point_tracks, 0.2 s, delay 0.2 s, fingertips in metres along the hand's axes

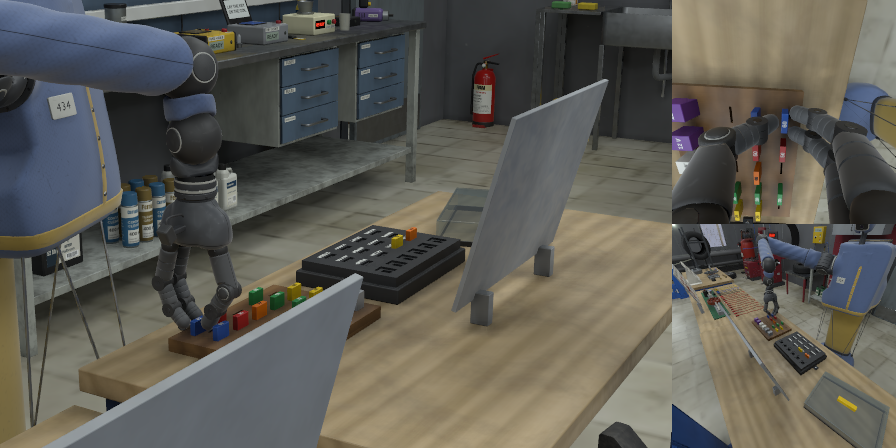R -200 132 1632, -1 96 27, -86 -15 48, 13, tips 0 -18 176, 15 17 178, -15 17 178. Base. Camera 624, 1 -96 -27
0: (195.7, 234.7, 1.599)
1: (206.7, 315.7, 1.624)
2: (188.8, 311.6, 1.640)
3 thumb: (0.000, -0.018, 0.176)
4 index: (0.015, 0.017, 0.178)
5 middle: (-0.015, 0.017, 0.178)
base: (0.000, 0.000, 0.000)

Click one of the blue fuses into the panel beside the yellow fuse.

0: (195.6, 234.6, 1.599)
1: (204.2, 315.1, 1.626)
2: (191.2, 312.1, 1.637)
3 thumb: (0.000, -0.014, 0.176)
4 index: (0.015, 0.013, 0.178)
5 middle: (-0.015, 0.012, 0.178)
